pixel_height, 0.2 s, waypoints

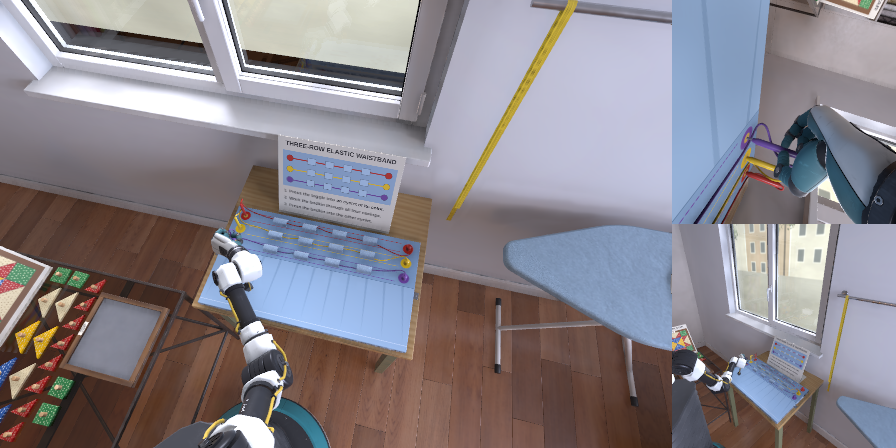R -366 1062 551, 1 45 89, -100 -1 2, 0, tips 17 36 106, 19 55 108, 7 45 63, -10 43 56, -22 42 51. Base. Camera 1118, -1 88 48, 100 1 0

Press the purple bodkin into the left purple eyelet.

R231234047499500499501t504520487i505480485m500500500r500500499l500500500 B500500500
